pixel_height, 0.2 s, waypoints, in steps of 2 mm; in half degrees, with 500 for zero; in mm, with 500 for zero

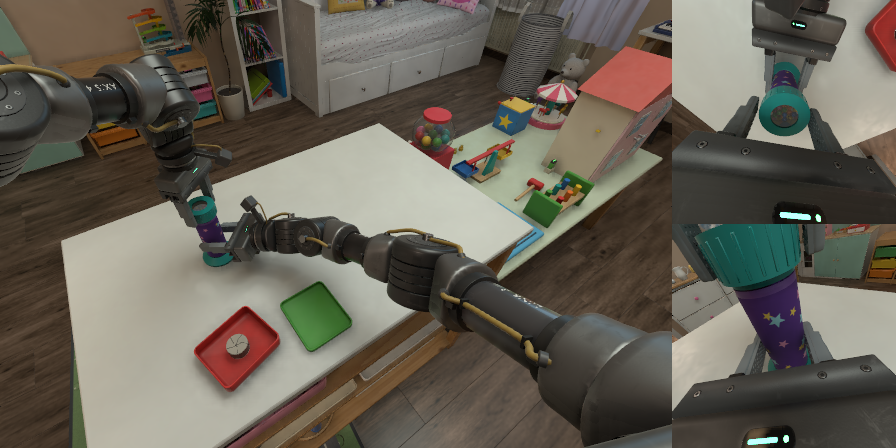R -292 581 503, -95 24 18, 18 0 98, 49. L -290 487 503, 0 100 0, -23 0 -97, 67. Camera 1424, 0 73 69, 100 0 0

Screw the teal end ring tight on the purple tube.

R211237422500500500487 L199208469500500500505
